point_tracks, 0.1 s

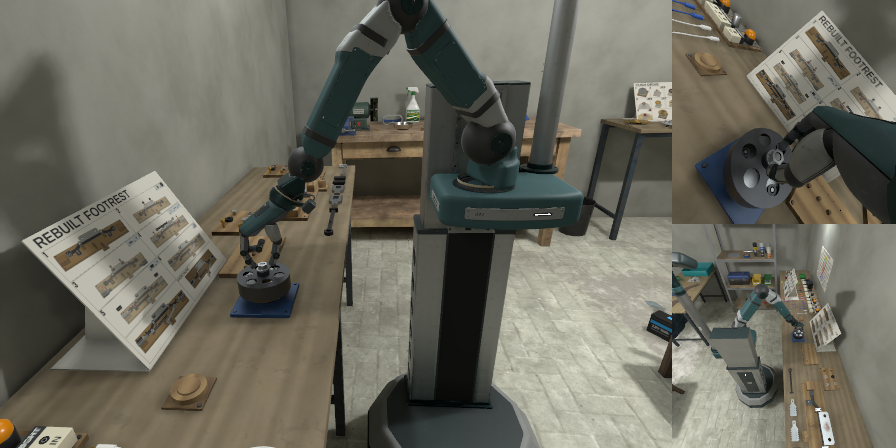R -164 84 860, 4 92 39, -98 11 -17, 15, tips 15 25 124, 15 67 125, 7 44 74. Base. Camera 508, -4 -92 -39
0: (254.9, 210.3, 0.813)
1: (269.2, 259.7, 0.863)
2: (253.1, 261.7, 0.857)
3: (0.015, 0.025, 0.124)
4: (0.015, 0.067, 0.125)
5: (0.007, 0.044, 0.074)
base: (0.000, 0.000, 0.000)

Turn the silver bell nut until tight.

0: (254.8, 210.3, 0.813)
1: (268.3, 259.8, 0.862)
2: (253.9, 261.7, 0.857)
3: (0.015, 0.031, 0.124)
4: (0.015, 0.069, 0.125)
5: (0.007, 0.044, 0.073)
